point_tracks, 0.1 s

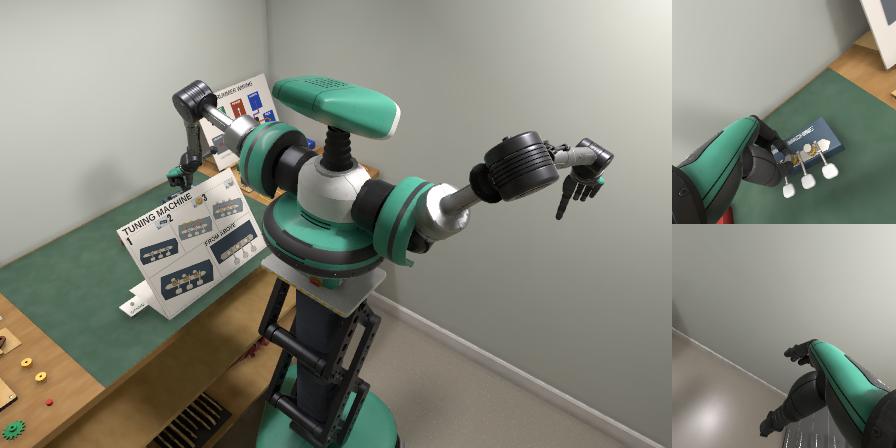R 587 -50 1185, -5 78 62, 60 -48 64, 96, tips 15 -12 123, 21 106 124, 4 106 125, -13 107 122, -28 104 102. L -576 -130 1776, -6 79 61, 82 39 -43, 0, tips 13 -37 124, 18 -57 126, 7 -44 66, -9 -40 58, -21 -40 53. Base. Camera 1092, 5 -78 -62
0: (583.0, 163.0, 1.110)
1: (558.6, 214.0, 1.148)
2: (571.3, 193.6, 1.222)
3: (0.015, -0.012, 0.123)
4: (0.021, 0.106, 0.124)
5: (0.004, 0.106, 0.125)
6: (-0.013, 0.107, 0.122)
7: (-0.028, 0.104, 0.102)
10: (179.9, 161.8, 1.702)
11: (186.3, 190.0, 1.772)
12: (182.8, 188.1, 1.780)
13: (0.013, -0.037, 0.124)
14: (0.018, -0.057, 0.126)
15: (0.007, -0.044, 0.066)
16: (-0.009, -0.040, 0.058)
17: (-0.021, -0.040, 0.053)
base: (0.000, 0.000, 0.000)

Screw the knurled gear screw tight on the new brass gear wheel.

0: (583.3, 163.2, 1.111)
1: (558.8, 214.2, 1.148)
2: (571.5, 193.8, 1.223)
10: (180.2, 161.4, 1.702)
11: (186.8, 189.7, 1.771)
12: (183.7, 187.6, 1.781)
13: (0.019, -0.053, 0.119)
14: (0.020, -0.039, 0.118)
15: (0.007, -0.044, 0.064)
16: (-0.009, -0.041, 0.057)
17: (-0.021, -0.041, 0.052)
